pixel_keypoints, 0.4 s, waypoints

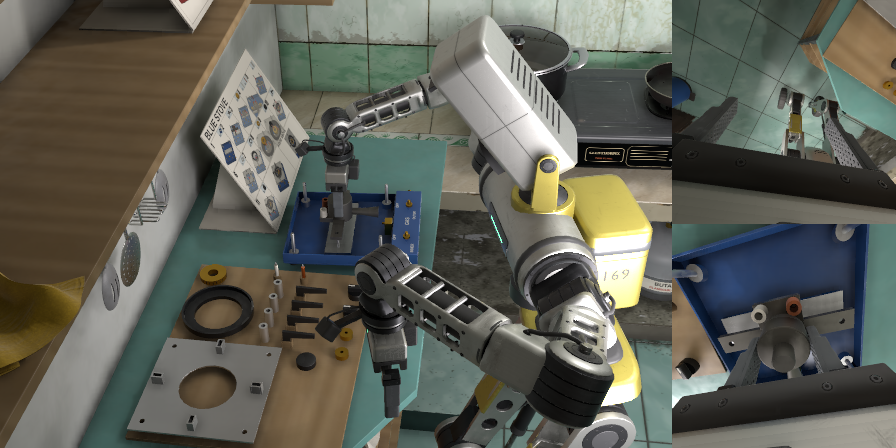R 10 -47 2109, 4 79 61, 11 -61 79, 55. L 73 229 1369, 5 79 61, -11 -60 79, 110. Base. Camera 1338, -5 -79 -61

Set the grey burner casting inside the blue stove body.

R502408501502486503505460500 L547641500 B500500500
